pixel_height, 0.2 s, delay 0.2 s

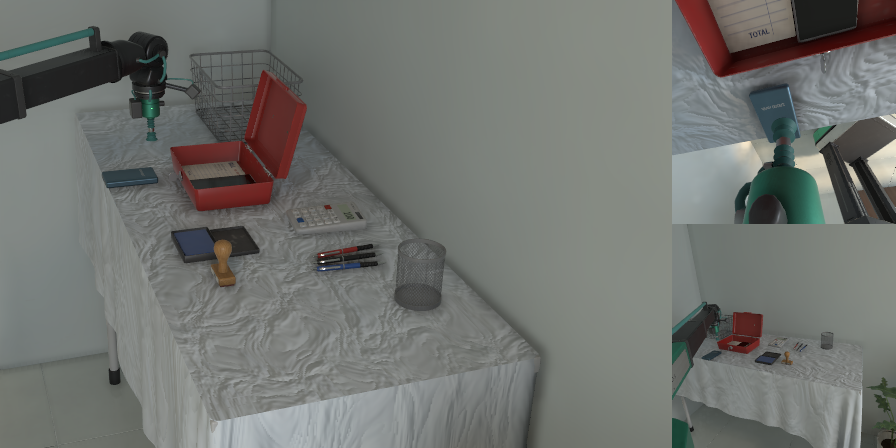R -362 715 1910, 0 100 0, 36 0 -93, 40. Camera 815, 2 43 90, 100 -4 0

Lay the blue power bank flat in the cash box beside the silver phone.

R129153061500499501500
